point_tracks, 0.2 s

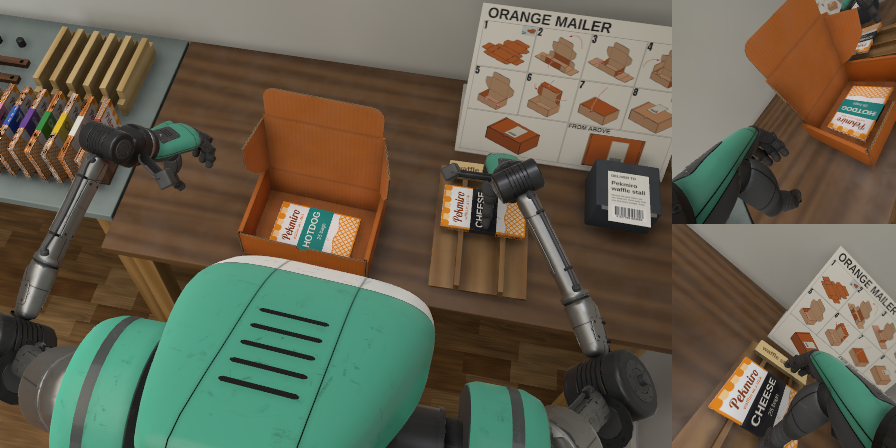R 284 -52 1255, 0 53 85, 18 -83 52, 96, tips 15 -12 123, 21 106 124, 4 107 125, -12 107 121, -28 105 102. L -256 -93 1210, 4 47 88, -65 68 -34, 49, tips 15 -15 125, 21 -79 125, 4 -79 125, -13 -79 122, -27 -81 109. Base. Camera 1890, -1 -52 -85
0: (500.4, 155.4, 1.153)
1: (485.1, 220.9, 1.225)
2: (489.0, 170.3, 1.285)
3: (0.015, -0.012, 0.123)
4: (0.021, 0.106, 0.124)
5: (0.004, 0.107, 0.125)
6: (-0.012, 0.107, 0.121)
7: (-0.028, 0.105, 0.102)
10: (175.7, 131.6, 1.104)
11: (178.4, 183.9, 1.198)
12: (206.1, 158.7, 1.222)
13: (0.015, -0.015, 0.125)
14: (0.021, -0.079, 0.125)
15: (0.004, -0.079, 0.125)
16: (-0.013, -0.079, 0.122)
17: (-0.027, -0.081, 0.109)
base: (0.000, 0.000, 0.000)

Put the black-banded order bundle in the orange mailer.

0: (496.1, 163.9, 1.177)
1: (481.3, 227.6, 1.248)
2: (485.4, 177.6, 1.309)
10: (175.8, 131.6, 1.105)
11: (178.4, 183.9, 1.199)
12: (206.2, 158.7, 1.222)
17: (-0.028, -0.081, 0.109)
